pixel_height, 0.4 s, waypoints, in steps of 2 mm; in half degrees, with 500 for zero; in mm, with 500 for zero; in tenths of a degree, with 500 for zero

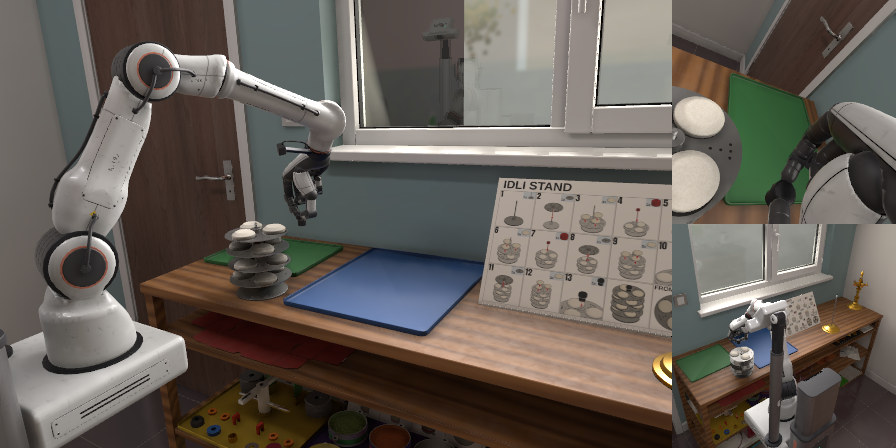R -109 325 1316, 1 100 1, -49 0 87, 11, tips 25 43 155, 25 87 157, 9 64 89, -14 61 80, -31 60 72. Base. Camera 1312, -1 25 97, 100 6 0

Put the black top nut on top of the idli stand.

R278211506499451501489t501512496i502490495m500500500r500500500l501500500 B500500500
